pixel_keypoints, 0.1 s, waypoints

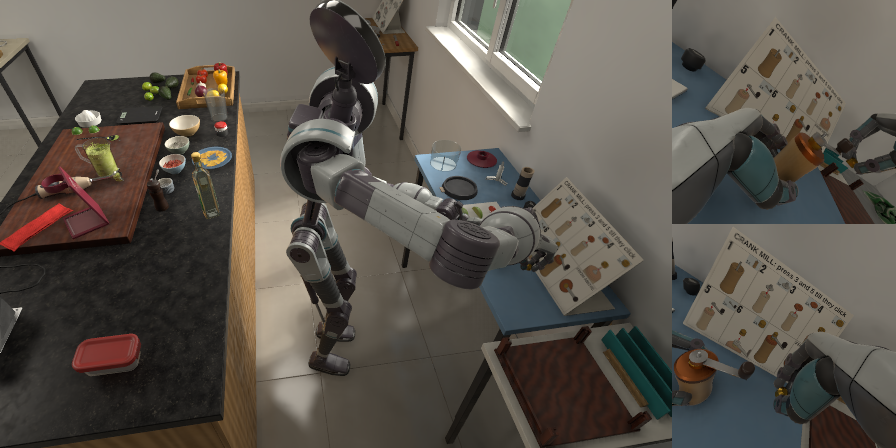R 652 137 1360, 0 73 68, 99 -7 8, 10, tips 21 39 153, 34 69 155, 9 69 154. L 616 101 1526, 25 83 -50, -97 17 -19, 44, tips 22 -24 153, 33 -88 154, 9 -89 154. Base. Camera 2036, 0 -73 -69

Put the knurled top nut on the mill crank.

R706499487691539487696538488t501514496i498493498m499494497 L648499500655540501667537499t504464490i498518495m499518494 B500500500
